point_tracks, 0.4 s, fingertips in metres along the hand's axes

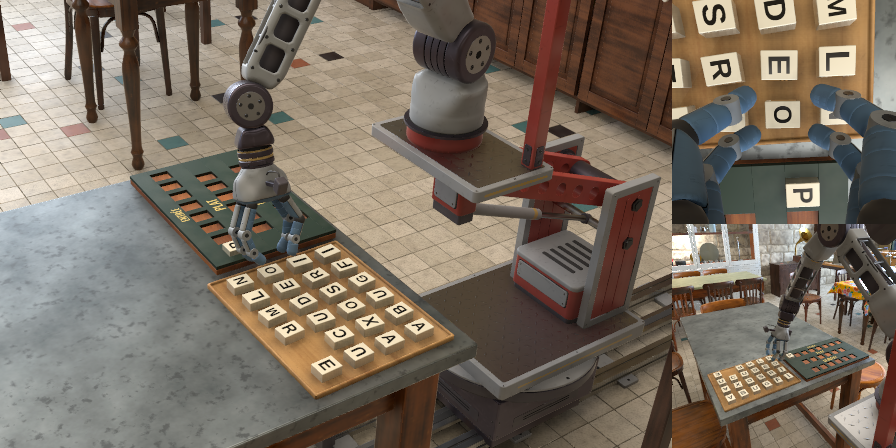R -111 45 1594, 14 96 24, -84 24 -48, 42, tips 18 -29 147, 18 29 146, -18 29 146, -18 -29 146. Base. Camera 936, 4 -85 -52
0: (259.1, 181.0, 1.565)
1: (285.7, 245.0, 1.609)
2: (254.0, 254.1, 1.579)
3 thumb: (0.018, -0.029, 0.147)
4 index: (0.018, 0.029, 0.146)
5 middle: (-0.018, 0.029, 0.146)
6 ring: (-0.018, -0.029, 0.146)
base: (0.000, 0.000, 0.000)

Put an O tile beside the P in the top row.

0: (263.2, 190.4, 1.566)
1: (289.6, 254.2, 1.609)
2: (257.8, 263.4, 1.580)
